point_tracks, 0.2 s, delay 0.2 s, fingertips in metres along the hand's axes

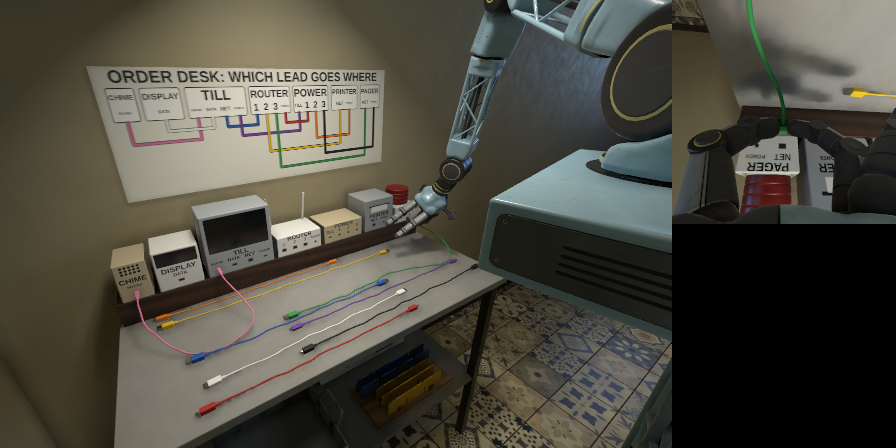R 306 1 1170, -27 65 71, -83 21 -51, 8, tips 0 -17 157, 30 131 151, 0 14 159, -30 126 155. Base. Camera 1366, -2 -92 -40
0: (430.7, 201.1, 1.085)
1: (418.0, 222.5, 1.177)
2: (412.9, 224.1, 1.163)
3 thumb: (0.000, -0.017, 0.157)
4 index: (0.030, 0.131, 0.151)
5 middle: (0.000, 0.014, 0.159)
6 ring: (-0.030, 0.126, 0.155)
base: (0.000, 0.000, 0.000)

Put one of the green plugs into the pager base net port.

0: (424.5, 197.7, 1.105)
1: (411.4, 219.4, 1.194)
2: (407.8, 220.4, 1.184)
3 thumb: (0.000, -0.001, 0.147)
4 index: (0.030, 0.131, 0.150)
5 middle: (0.000, -0.012, 0.143)
6 ring: (-0.030, 0.126, 0.156)
